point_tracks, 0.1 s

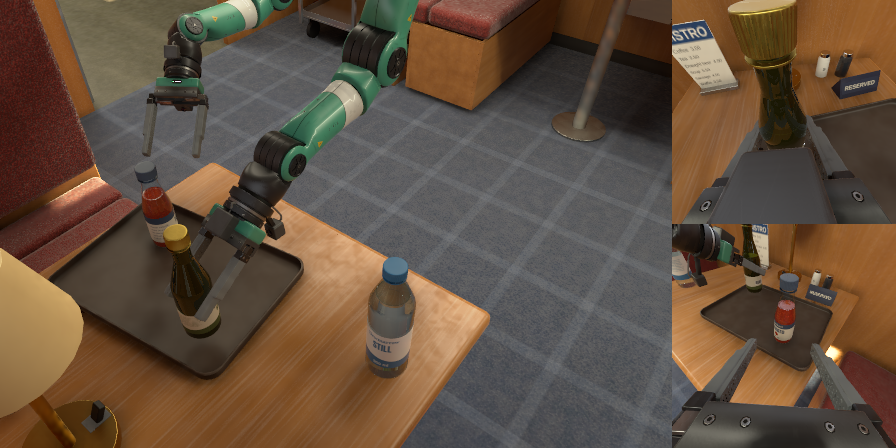R -299 -135 993, -5 96 -27, -100 -3 5, 80. L -208 108 771, -52 85 -10, -78 -43 46, 55. Base. Camera 704, -1 -72 -69
0: (178.8, 89.8, 1.026)
1: (197.6, 149.6, 0.991)
2: (143.6, 148.1, 0.996)
10: (233.7, 227.3, 0.783)
11: (170.7, 286.3, 0.789)
12: (205.4, 312.6, 0.754)
base: (0.000, 0.000, 0.000)

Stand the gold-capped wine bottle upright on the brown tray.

0: (178.7, 89.8, 1.025)
1: (197.5, 149.7, 0.990)
2: (143.5, 148.1, 0.996)
10: (233.2, 227.5, 0.782)
11: (172.3, 288.3, 0.785)
12: (202.4, 311.1, 0.755)
